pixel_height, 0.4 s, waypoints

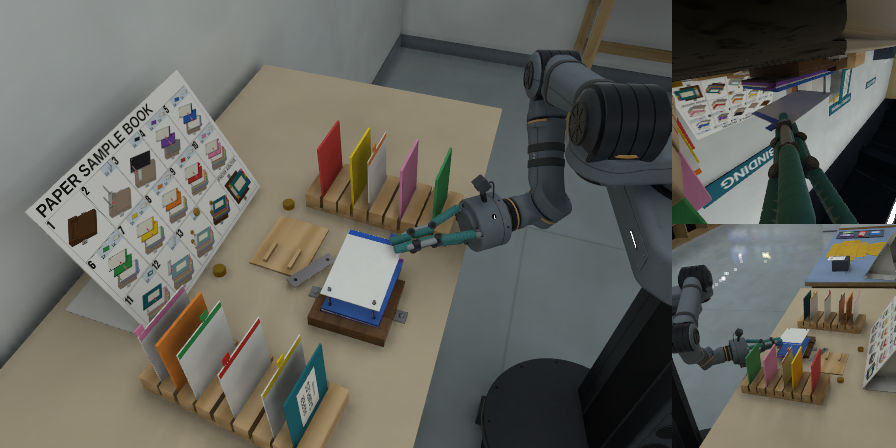R 108 744 671, -95 6 -30, 28 56 -78, 5. Base. Camera 832, 0 72 70, 100 0 0

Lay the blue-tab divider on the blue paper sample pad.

R397246083502500499495 B500500500
